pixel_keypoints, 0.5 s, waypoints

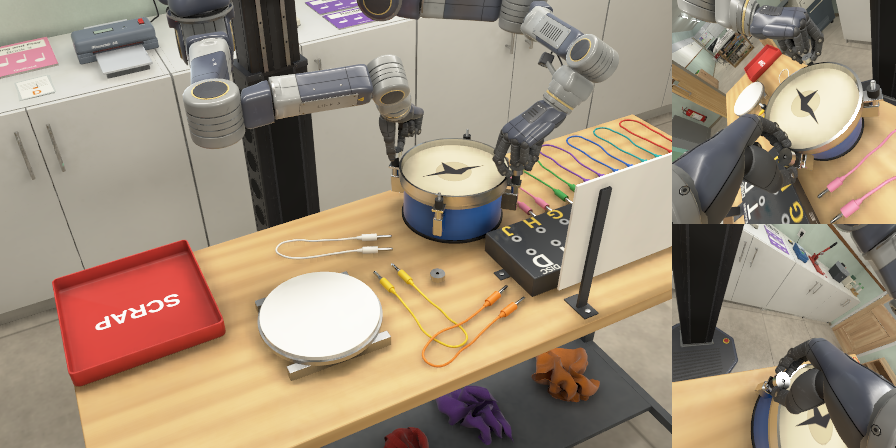R 118 -149 1405, 6 80 59, 27 -59 76, 18, tips 16 31 124, 24 63 125, 6 65 125, -10 42 56, -22 42 51. L 349 -110 1330, 6 80 60, 96 -21 19, 30, tips 15 -24 124, 24 -69 125, 6 -69 125, -10 -40 66, -21 -40 59. Base. Camera 866, -6 -80 -60

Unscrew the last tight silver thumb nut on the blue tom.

R557309499561392504555385495t497514495i498491497m500492497r500500500l501499501 L686331499691417489668410509t500500500i500501500l500501501 B500500500
